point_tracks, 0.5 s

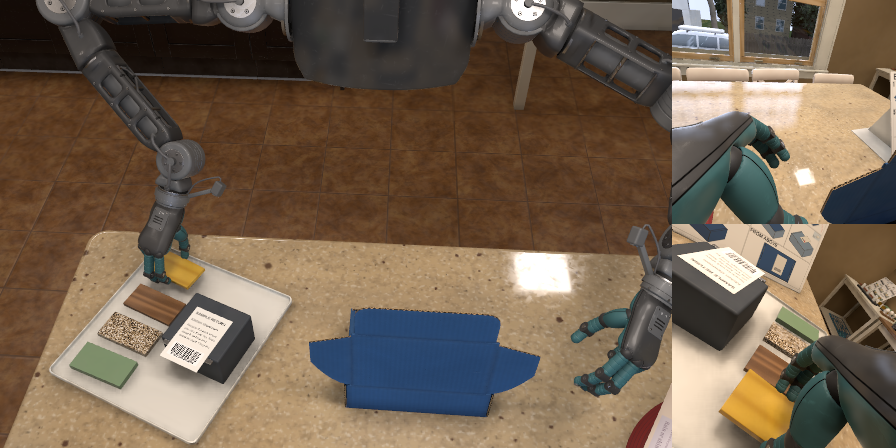R -321 86 1434, 2 68 73, -49 65 -59, 50, tips 15 8 124, 24 73 125, 6 72 125, -10 43 56. L 364 200 1084, -63 48 61, 9 -73 67, 63, tips 15 -8 124, 24 -85 125, 7 -86 125, -10 -40 66. Base. Camera 1150, -2 -68 -74
0: (158.9, 225.3, 1.346)
1: (181.9, 254.8, 1.454)
2: (159.7, 279.3, 1.414)
3: (0.015, 0.008, 0.124)
4: (0.024, 0.073, 0.125)
5: (0.006, 0.072, 0.125)
6: (-0.010, 0.043, 0.056)
10: (654.3, 325.8, 1.011)
11: (577.9, 334.7, 1.112)
12: (585.6, 382.7, 1.057)
13: (0.015, -0.008, 0.124)
14: (0.024, -0.085, 0.125)
15: (0.007, -0.086, 0.125)
16: (-0.010, -0.040, 0.066)
base: (0.000, 0.000, 0.000)

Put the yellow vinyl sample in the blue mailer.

0: (155.4, 217.3, 1.248)
1: (177.2, 252.2, 1.353)
2: (159.7, 273.3, 1.320)
3: (0.016, 0.024, 0.123)
4: (0.023, 0.067, 0.124)
5: (0.006, 0.062, 0.122)
10: (654.0, 326.4, 1.011)
11: (577.7, 335.1, 1.113)
12: (585.3, 383.2, 1.057)
14: (0.024, -0.086, 0.125)
16: (-0.010, -0.040, 0.067)
